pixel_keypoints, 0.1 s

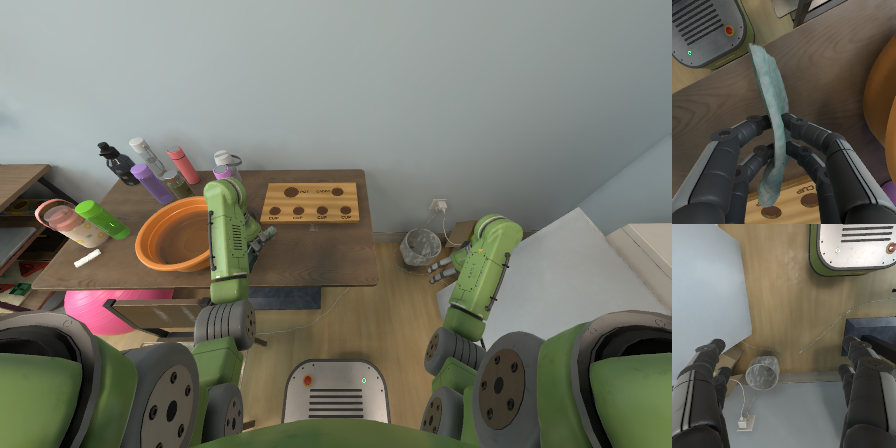R 392 172 744, 0 60 80, -100 0 1, 126, tips 18 -74 147, 18 74 147, -18 74 147, -18 -74 147. L -277 76 763, 0 59 81, -91 -34 25, 0, tips 19 2 146, 18 -13 146, -18 -8 147, -18 6 147. Base. Head 0 53. Camera 1486, 0 -60 -80

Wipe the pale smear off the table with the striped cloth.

R633550500 L407500494t499475483i500537477m500537474r500464475 B500500500
